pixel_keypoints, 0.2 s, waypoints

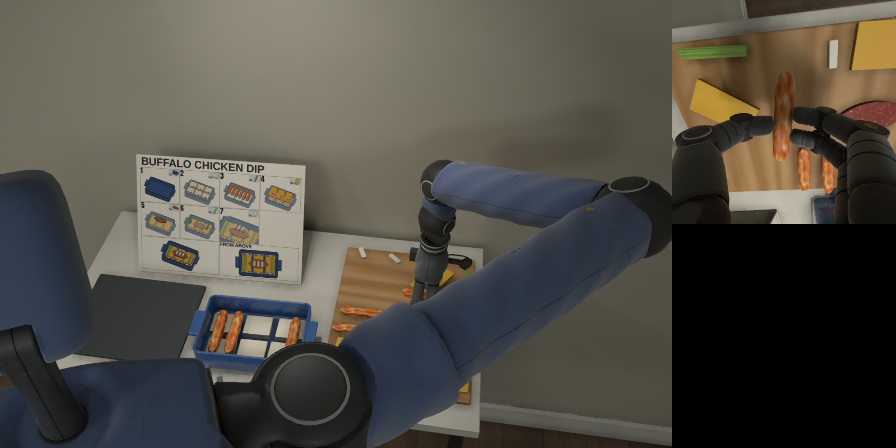R 213 172 1629, 2 70 71, -31 68 -66, 19, tips 0 -23 158, 15 18 159, -15 18 159. Camera 1332, -2 -72 -70

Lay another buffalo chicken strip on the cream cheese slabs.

R559561482561604481555616489t500508496i500494497m500494497
